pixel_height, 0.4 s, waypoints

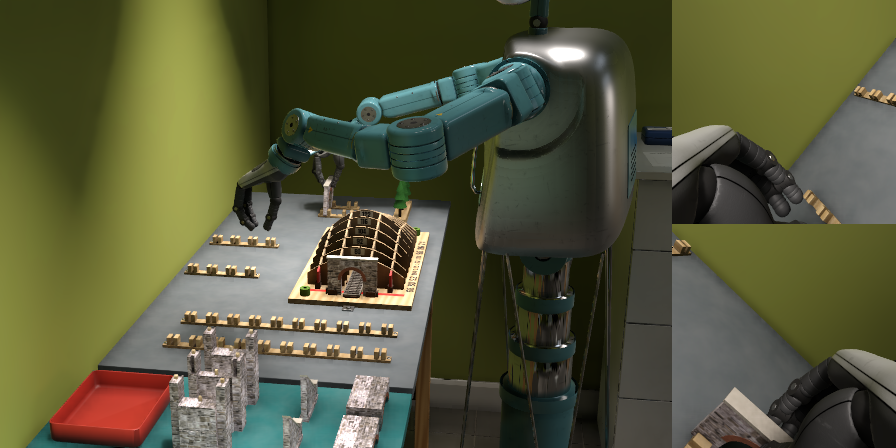R -22 744 2624, -3 100 1, -99 -3 17, 6, tips 15 34 125, 25 55 125, 7 56 125. L -149 614 1880, 0 100 0, 94 0 -35, 14, tips 15 -32 124, 24 -62 125, 7 -61 126. Base. Camera 817, 0 31 95, 100 0 0

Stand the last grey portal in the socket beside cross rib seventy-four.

R327173094500500500494t501518494i497491497m499493497 L259222202500500500501t500500500i500500500m500500500 B500500500
